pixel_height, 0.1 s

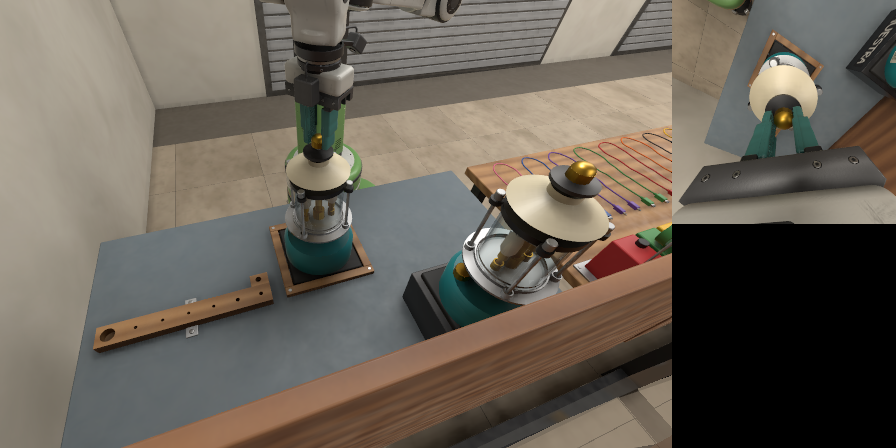R -18 306 477, 0 100 0, 87 0 -49, 27. Base. Camera 637, 3 75 67, 100 -4 0

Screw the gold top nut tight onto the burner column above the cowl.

R318139326500500500474 B500500500
